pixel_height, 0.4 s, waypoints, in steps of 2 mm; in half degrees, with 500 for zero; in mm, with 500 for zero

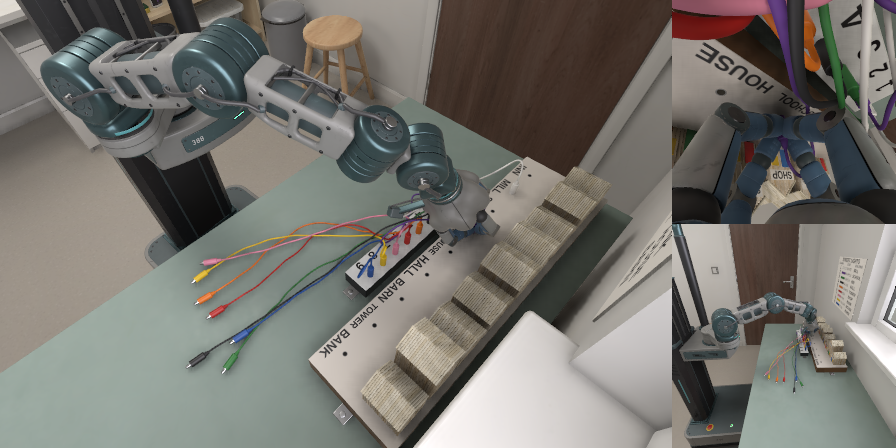R 226 600 440, 50 85 18, 58 -48 65, 6, tips 0 -10 154, 8 0 153, 0 15 157, -16 0 157. Camera 1404, -4 80 60, 100 5 0

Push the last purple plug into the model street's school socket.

R471223402501500501501t500492502i508500502m500501498r500500498
